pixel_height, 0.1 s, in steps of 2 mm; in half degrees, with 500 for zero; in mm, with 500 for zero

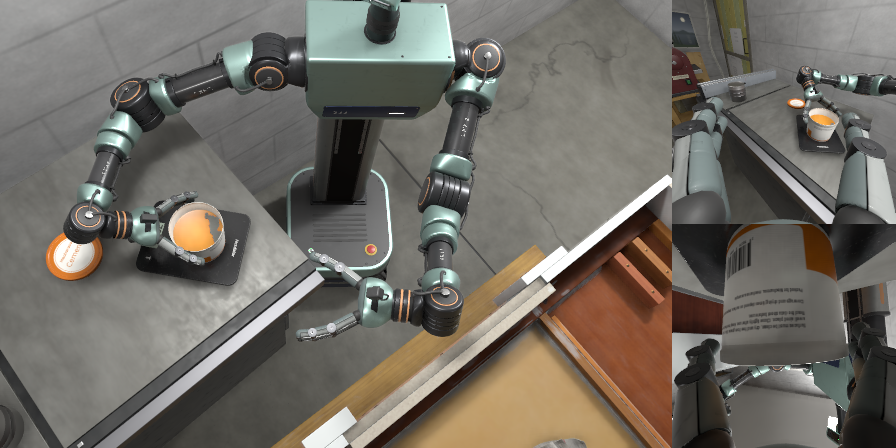R -235 1161 477, 85 50 19, -21 0 98, 126, tips 0 -81 142, 12 80 143, -12 80 143. L 26 958 268, -98 14 13, 13 0 99, 126, tips 0 75 146, 12 -74 147, -12 -74 147. Camera 2235, 7 92 39, 100 -7 0

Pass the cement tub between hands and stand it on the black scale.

R187226556500506500500t500500500i500499501m500501500 L311295639t500500500i500500500m500500500
